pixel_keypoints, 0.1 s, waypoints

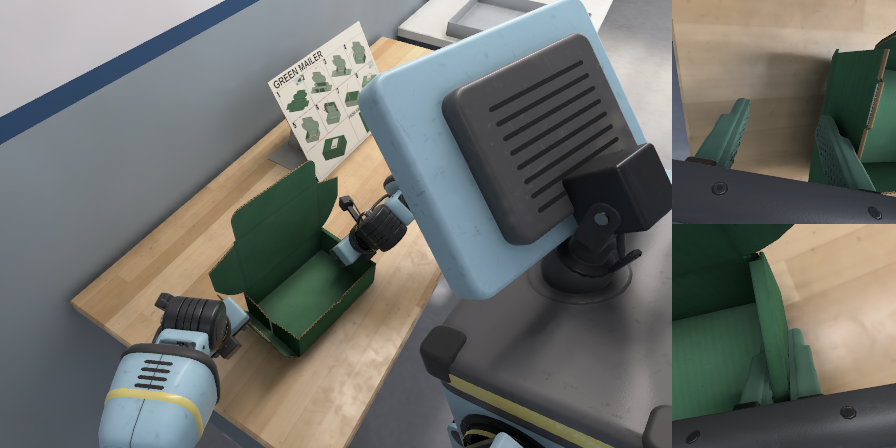R 4 67 1014, -42 28 86, 66 -56 50, 9. L -199 210 790, -2 35 94, 69 -67 27, 56. Base. Camera 834, 0 -66 -75

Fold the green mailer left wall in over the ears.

R525522501498544503504536498 L409609539432606535400652528 B500500500
